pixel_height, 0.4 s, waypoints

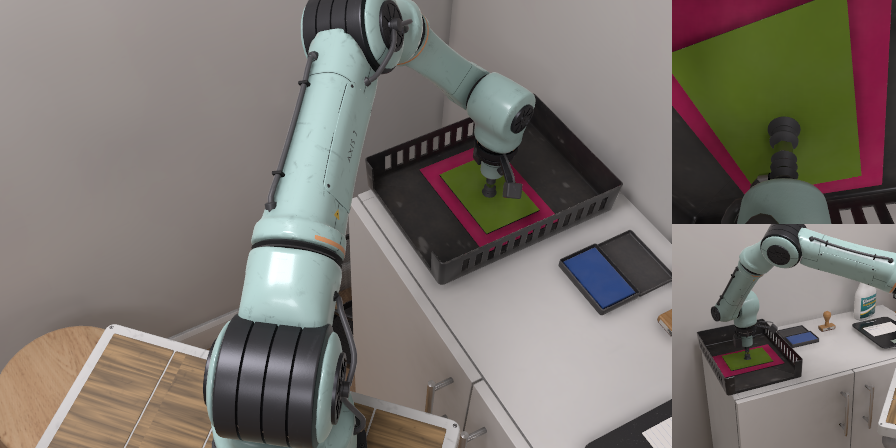R 222 1056 924, 1 100 1, -92 1 -39, 0. Camera 1068, -3 77 63, 100 4 0

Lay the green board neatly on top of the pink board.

R488194006
